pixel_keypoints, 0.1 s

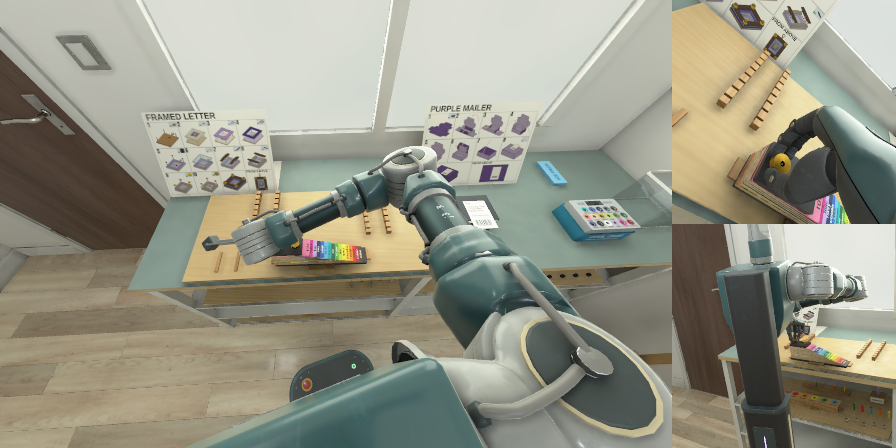R -176 58 648, 0 56 83, -8 -83 56, 18, tips 21 31 124, 23 62 125, 6 65 124, -10 43 56, -22 42 51. Base. Head -18 56. Camera 1465, 0 -56 -83

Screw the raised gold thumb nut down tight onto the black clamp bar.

R429493501439539497440518504t498499500i500500500m500501500r500500500l501500500 B500500500
